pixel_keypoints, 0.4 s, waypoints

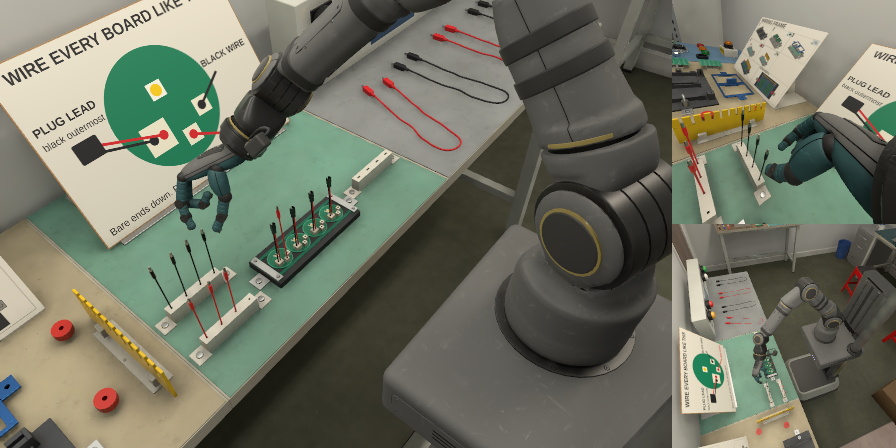R -181 -1 726, -4 95 31, -99 -9 13, 13, tips 13 21 105, 13 58 105, 5 37 62. Base. Camera 635, -4 -68 -73

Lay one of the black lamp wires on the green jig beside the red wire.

R365378492377511493359509492t500506500i500495500m500500500 B500500500
